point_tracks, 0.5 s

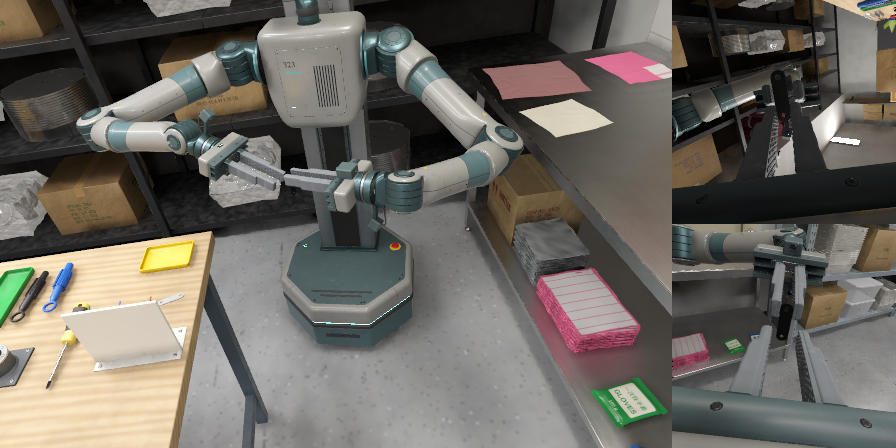R -138 -101 1027, 88 42 -23, -46 60 -65, 29. L -94 -104 996, -87 -16 46, -46 60 -66, 15. Base. Camera 736, -12 -77 -63
0: (230.9, 158.2, 1.055)
1: (280.3, 172.9, 1.043)
2: (268.6, 184.5, 1.011)
10: (340.3, 182.6, 0.941)
11: (288.2, 180.3, 0.984)
12: (296.6, 171.8, 1.007)
base: (0.000, 0.000, 0.000)

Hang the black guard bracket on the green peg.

0: (244.5, 164.9, 1.047)
1: (294.0, 180.0, 1.034)
2: (283.7, 191.0, 1.005)
10: (340.4, 183.1, 0.940)
11: (290.2, 178.8, 0.989)
12: (294.9, 174.0, 1.002)
